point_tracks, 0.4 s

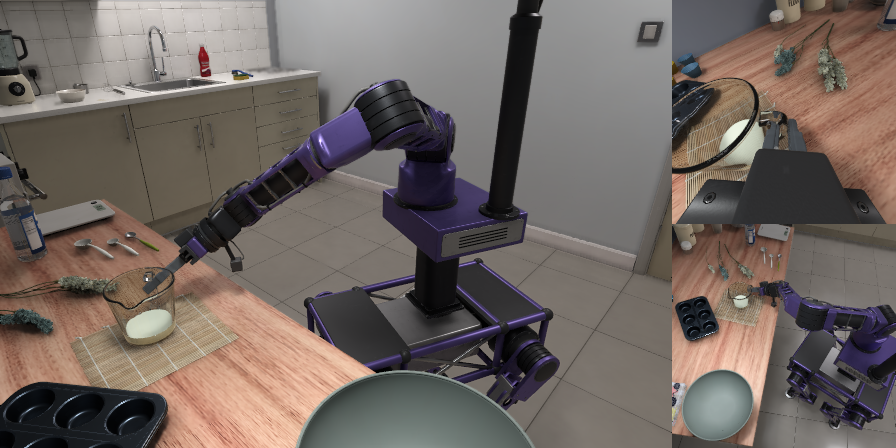R -369 123 891, -76 65 0, -14 -16 98, 11. Camera 542, -3 -90 -43
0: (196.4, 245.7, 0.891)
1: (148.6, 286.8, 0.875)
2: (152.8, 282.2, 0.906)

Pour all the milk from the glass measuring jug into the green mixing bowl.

0: (196.1, 239.9, 0.886)
1: (148.6, 280.3, 0.875)
2: (151.3, 277.6, 0.894)
